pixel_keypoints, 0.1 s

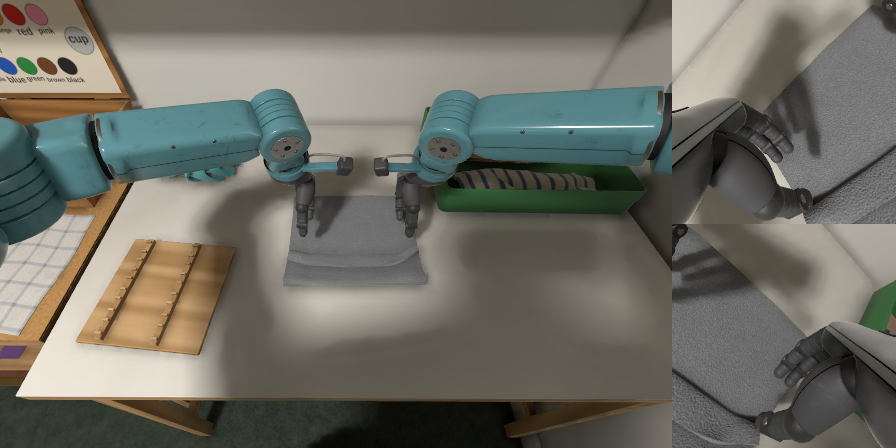R 129 -5 593, 0 86 51, 0 -51 86, 41, tips 15 19 125, 21 75 126, 4 75 126. L -57 -6 594, 0 86 50, 0 50 -86, 42, tips 15 -18 124, 21 -75 125, 4 -76 125. Base. Head 0 52. Camera 520, 0 -62 -78

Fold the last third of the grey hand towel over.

R577389505571495521565465521t501498500i500502500m500502500 L465389504468494521471464521t500500500i500499500m500499500 B500500500
